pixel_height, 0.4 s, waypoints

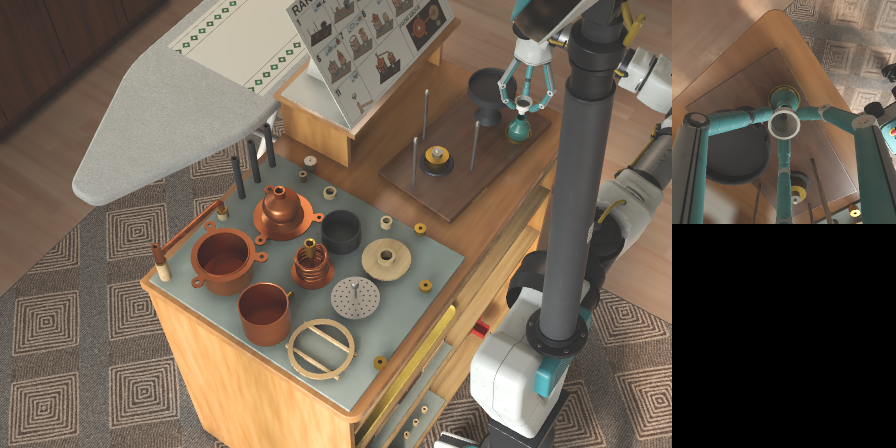R 355 1488 1379, 0 100 -1, -24 -1 -97, 32, tips 0 -21 199, 18 12 200, -20 12 199. Base. Camera 1615, -3 81 58, 100 4 0

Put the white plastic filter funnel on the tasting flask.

R523102125501500500485t500513497i481490494m517490494 B500500500
